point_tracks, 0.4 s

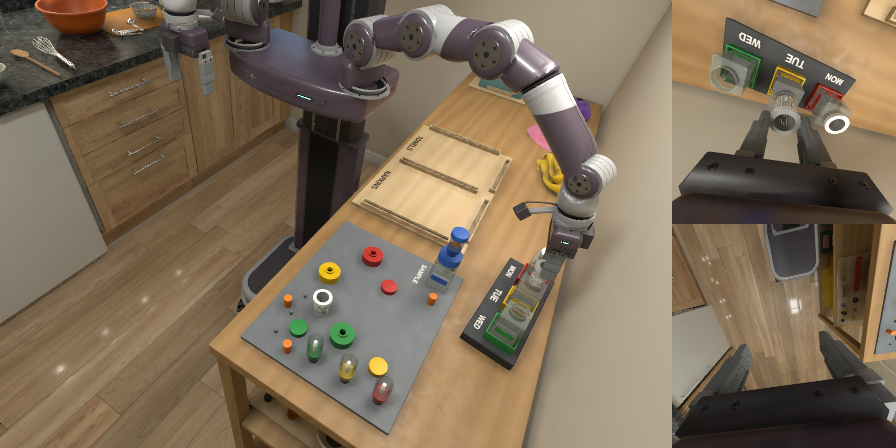R -336 -331 931, -10 71 70, 85 43 -31, 94. L 447 88 839, 4 76 65, 44 -59 67, 40. Base. Camera 1641, 10 -71 -69
0: (181.9, 25.9, 0.847)
1: (172.6, 72.7, 0.949)
2: (208.7, 88.2, 0.913)
10: (568.0, 221.2, 0.761)
11: (549.7, 255.7, 0.859)
12: (547.3, 274.9, 0.818)
base: (0.000, 0.000, 0.000)

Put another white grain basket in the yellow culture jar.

0: (181.8, 25.9, 0.847)
1: (172.6, 72.7, 0.949)
2: (208.7, 88.2, 0.913)
10: (558.7, 234.1, 0.785)
11: (542.0, 267.0, 0.881)
12: (539.6, 284.6, 0.844)
